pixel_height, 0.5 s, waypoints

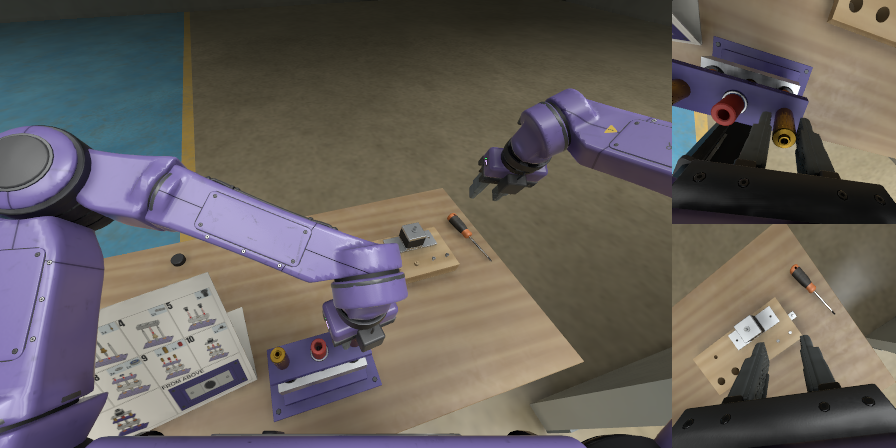R 331 389 419, 6 94 34, 99 0 -17, 38. L 33 457 137, 0 100 0, 93 0 37, 31. Base. Head 0 50. Camera 701, 0 77 64, 100 0 0

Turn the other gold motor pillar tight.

R485191313 L355333244500499500484 B500500500
